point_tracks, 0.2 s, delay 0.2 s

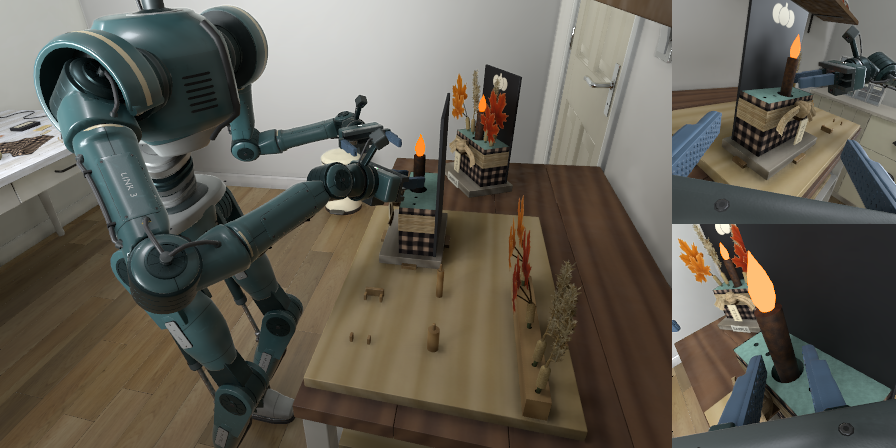R 148 -90 860, 76 -10 64, 62 38 -69, 34. L 99 -192 1072, 34 45 -83, -94 23 -25, 110. Base. Camera 545, -7 -86 -50
0: (366.3, 179.8, 0.783)
1: (399.7, 173.7, 0.878)
2: (419.8, 182.0, 0.841)
10: (356.8, 132.2, 1.172)
11: (350.7, 150.5, 1.056)
12: (398.7, 140.8, 1.089)
base: (0.000, 0.000, 0.000)

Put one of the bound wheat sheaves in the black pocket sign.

0: (356.9, 190.3, 0.718)
1: (403.4, 190.5, 0.800)
2: (419.1, 199.4, 0.764)
